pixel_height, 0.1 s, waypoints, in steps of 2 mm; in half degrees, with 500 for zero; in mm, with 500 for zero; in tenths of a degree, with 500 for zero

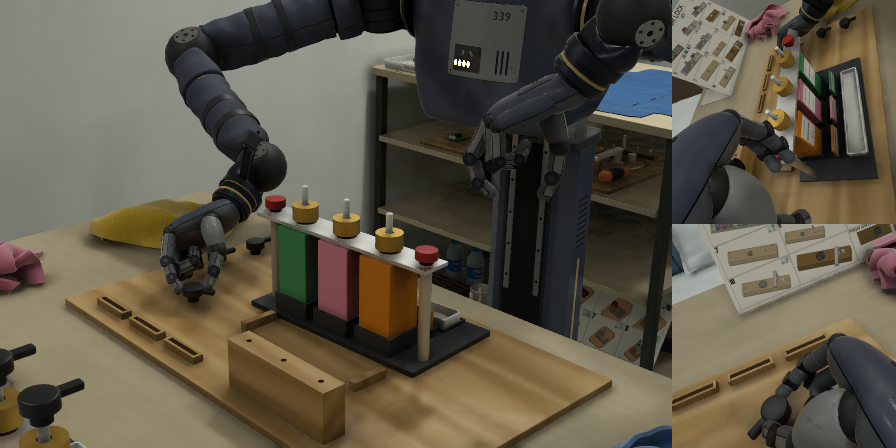R -188 531 1192, 11 61 -79, -99 1 -13, 11, tips 15 30 124, 16 65 125, 6 45 63, -10 43 56, -22 41 51. L 201 344 1037, 0 100 0, 95 0 -31, 42, tips 15 -18 124, 24 -75 125, 6 -75 125, -10 -40 66, -21 -39 60. Base. Camera 1371, 0 35 94, 100 0 0

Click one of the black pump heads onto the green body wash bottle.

R191285419495499502489t502518494i502482494m500499500r500500500l500500500 L517186513500500500501t500500500i500500500m500500500r500500500l500500500
